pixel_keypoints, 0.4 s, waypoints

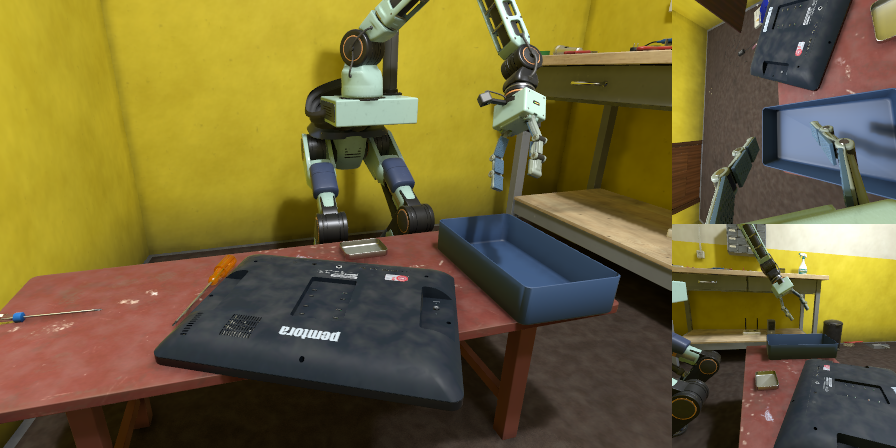R 375 -101 860, -17 94 -28, -39 20 90, 89. Camera 443, -1 -93 -36

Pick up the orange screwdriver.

R647355405657428406638452411
